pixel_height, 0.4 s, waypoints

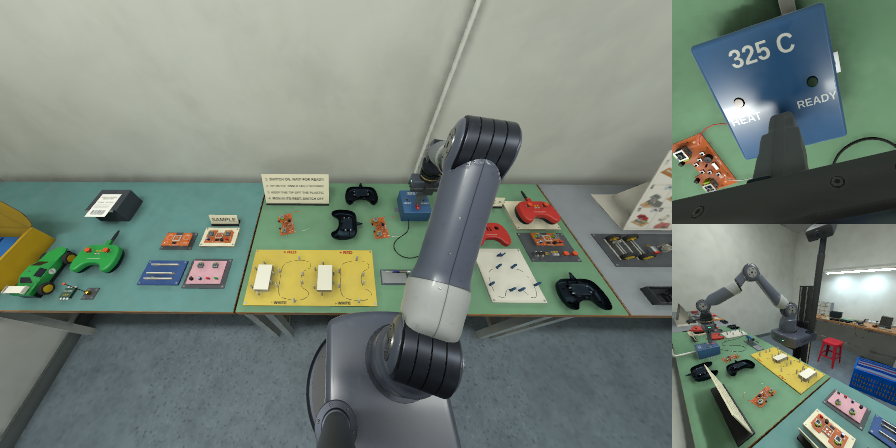R 320 657 578, 0 100 -1, 100 0 -1, 0. Base. Head 0 54. Camera 740, 0 81 58, 100 0 0

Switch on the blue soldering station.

R417201075501499500501 B500500500 E501500
